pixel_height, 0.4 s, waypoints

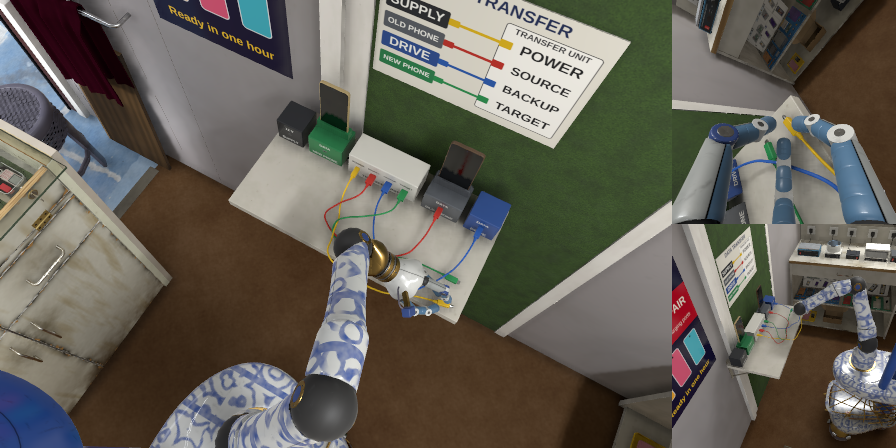R 228 1054 301, 75 62 -23, -59 79 18, 22, tips 0 -19 147, 16 9 147, -17 9 147. Base. Camera 1089, 1 91 41, 100 -1 0

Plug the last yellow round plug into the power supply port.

R440301016500500499500t500500500i500500500m500500500 B500500500
